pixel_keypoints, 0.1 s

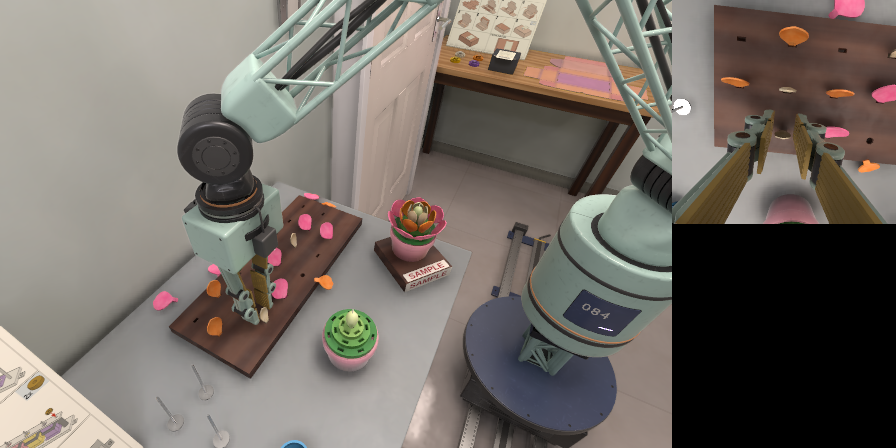R -146 147 679, 0 74 67, 50 -58 64, 27. Camera 636, 3 -73 -68

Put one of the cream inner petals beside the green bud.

R411553500413630504427607498
